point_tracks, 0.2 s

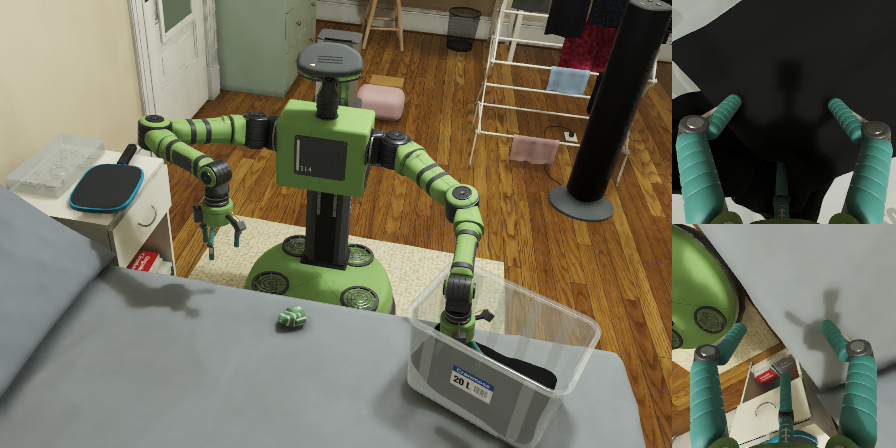R -326 66 1701, -8 86 51, -16 50 -85, 90. L 303 349 1560, 6 86 51, 81 26 -52, 102. Camera 1222, 6 -81 -58
0: (216.0, 209.3, 1.640)
1: (223.3, 236.6, 1.748)
2: (210.4, 257.7, 1.655)
10: (456.4, 323.9, 1.498)
11: (476.9, 369.7, 1.528)
12: (432.9, 351.7, 1.592)

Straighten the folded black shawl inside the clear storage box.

0: (216.0, 209.3, 1.640)
1: (223.3, 236.7, 1.748)
2: (210.4, 257.7, 1.655)
10: (453.3, 323.6, 1.505)
11: (472.5, 369.2, 1.537)
12: (429.0, 350.4, 1.599)
